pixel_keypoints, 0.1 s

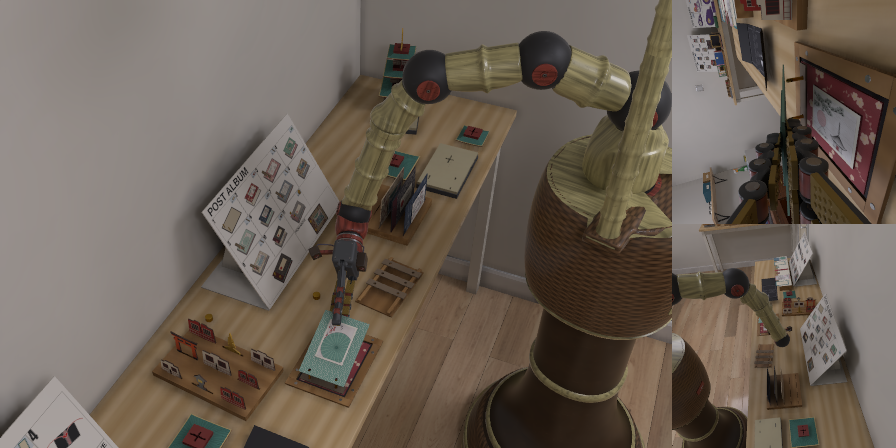R 4 213 1791, -14 87 -47, 16 49 86, 4. Base. Camera 1447, -1 -74 -67

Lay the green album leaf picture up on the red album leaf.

R508569501500639503501643500 B500500500
